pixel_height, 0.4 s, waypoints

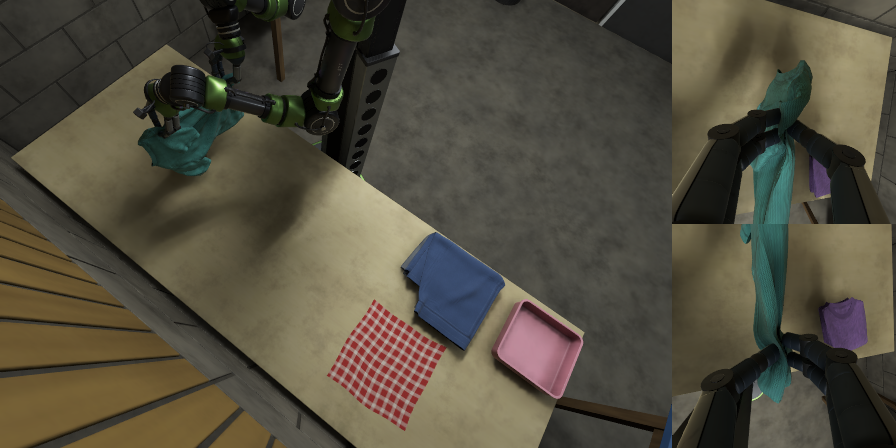R -278 804 763, -37 92 -10, -76 -24 60, 1, tips 0 -11 145, 12 6 147, -12 8 147. L -426 804 573, -37 92 -10, -77 -24 59, 2, tips 0 11 146, 12 -8 147, -12 -7 146. Base. Camera 1113, 8 93 35, 100 -8 0

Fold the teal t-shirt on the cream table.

R235087308492500490499t500523488i500481490m500483492 L174138308493500490498t500475486i500520490m500518491 B500500500
